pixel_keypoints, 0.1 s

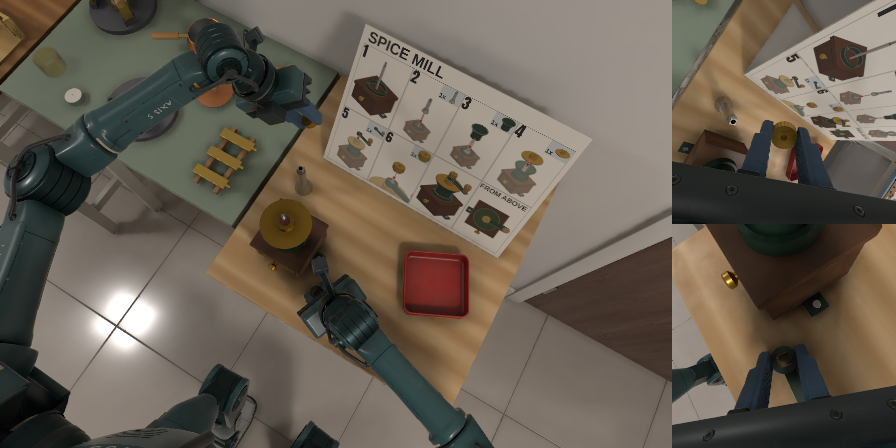R -36 134 907, -30 -9 95, 78 -60 19, 27. L -49 -180 806, 50 23 83, 86 -6 -50, 25. Base. Camera 927, 0 -32 -95

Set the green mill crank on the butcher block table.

R499626509467619506494587510 L427292500480340503462344497 B500500500
